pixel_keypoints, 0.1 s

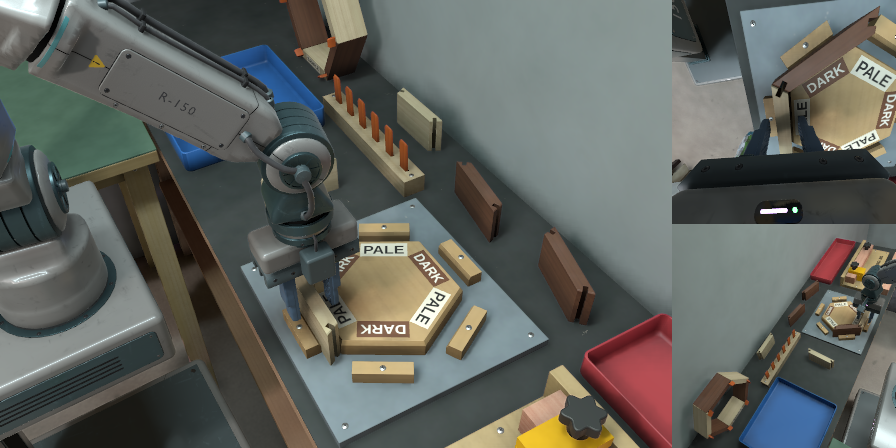R -28 91 792, 7 73 68, 89 -35 29, 39. Camera 654, -7 -73 -68

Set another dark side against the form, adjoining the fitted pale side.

R463475473448606474500573478
